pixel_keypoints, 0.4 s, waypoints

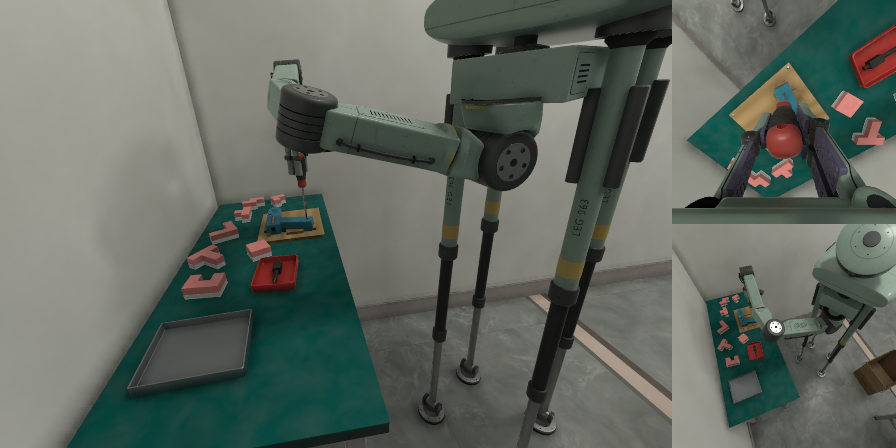R -107 -167 897, 7 91 41, -52 39 -76, 31. Base. Camera 414, -7 -91 -41

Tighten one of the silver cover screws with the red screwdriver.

R457347497466408494459413499 B500500500
